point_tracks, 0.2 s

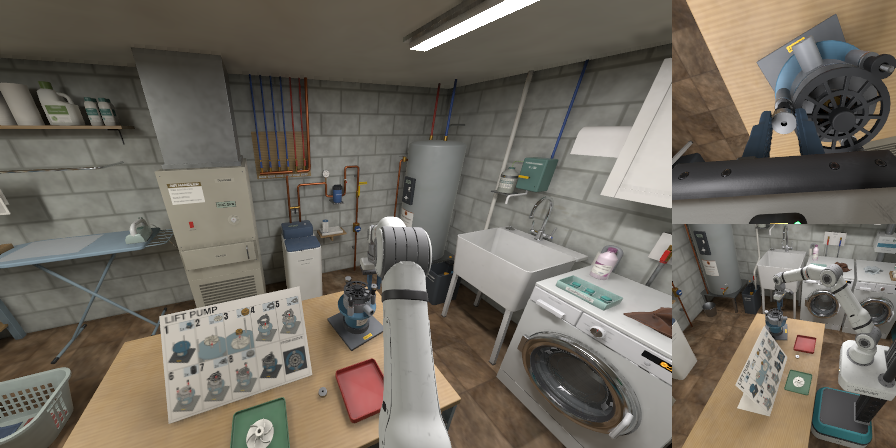R 150 244 884, -1 92 40, -99 5 -14, 25. Base. Camera 780, 0 -92 -39
0: (375.3, 258.9, 0.836)
1: (378.4, 284.4, 0.887)
2: (367.4, 285.4, 0.880)
base: (0.000, 0.000, 0.000)

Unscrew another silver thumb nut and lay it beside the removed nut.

0: (375.3, 258.4, 0.836)
1: (375.0, 283.8, 0.887)
2: (370.8, 285.2, 0.879)
base: (0.000, 0.000, -0.001)
